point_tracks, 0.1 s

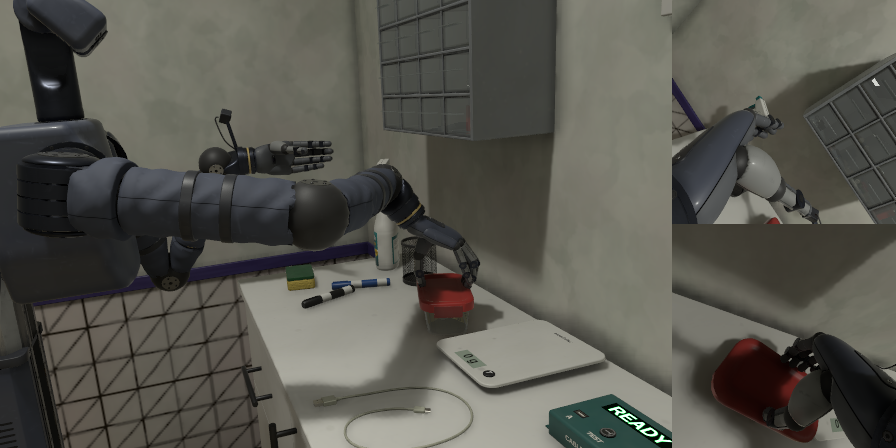R 206 106 1081, 8 97 24, 99 -6 -10, 66, tips 15 6 124, 21 87 125, 4 87 125, -13 88 122, -28 89 109. L -46 -166 1250, 90 1 -43, -42 20 -88, 96, tips 15 12 123, 21 -106 124, 4 -106 125, -13 -107 122, -28 -104 102. Camera 1300, -7 -97 -23
0: (440.5, 217.5, 1.053)
1: (420.2, 279.6, 1.086)
2: (465.7, 277.4, 1.077)
3: (0.015, 0.006, 0.124)
4: (0.021, 0.087, 0.125)
5: (0.004, 0.087, 0.125)
6: (-0.013, 0.088, 0.122)
7: (-0.028, 0.089, 0.109)
10: (268.0, 150.3, 1.302)
11: (301.7, 150.0, 1.198)
12: (325.8, 145.7, 1.301)
13: (0.015, 0.012, 0.123)
14: (0.021, -0.106, 0.124)
15: (0.004, -0.106, 0.125)
16: (-0.013, -0.107, 0.122)
17: (-0.028, -0.104, 0.102)

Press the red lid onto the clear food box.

0: (441.1, 226.0, 1.058)
1: (420.5, 287.7, 1.089)
2: (465.9, 285.8, 1.081)
7: (-0.027, 0.089, 0.109)
10: (269.0, 150.6, 1.302)
11: (302.9, 150.4, 1.199)
12: (326.8, 146.1, 1.302)
